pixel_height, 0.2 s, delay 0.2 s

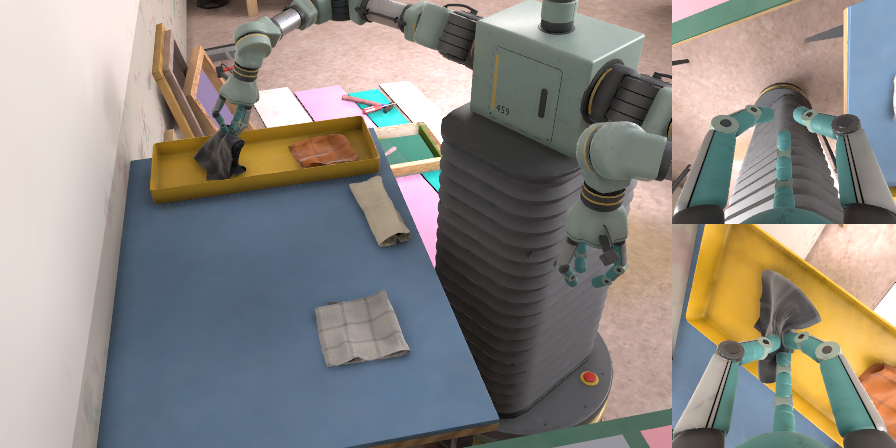R -309 858 1474, -34 94 -6, 91 35 21, 3, tips 0 -13 146, 10 2 147, -6 3 146. L 360 770 811, 0 100 0, -91 0 -42, 27, tips 0 21 146, 18 -11 147, -19 -11 147. Base. Camera 961, -3 62 78, 100 5 0

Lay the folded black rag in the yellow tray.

R237131097500500500503t500514493i477491486m521489486 L583273191500500500501t500500500i500500500m500500500 B500500500
